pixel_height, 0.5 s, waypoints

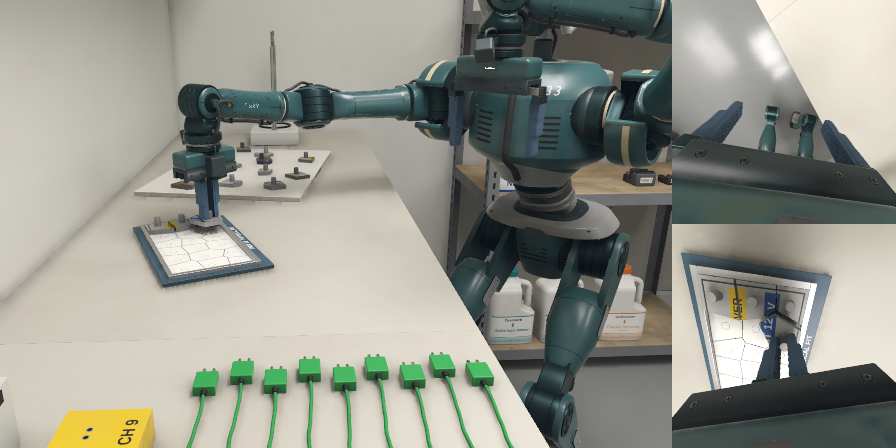R -243 343 1110, 1 100 1, 69 -1 73, 11. L 228 165 877, 0 100 0, -75 0 66, 110. Base. Camera 391, 0 31 95, 100 0 0

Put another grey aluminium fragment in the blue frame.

R209215038500500500489 L491141226 B500500500
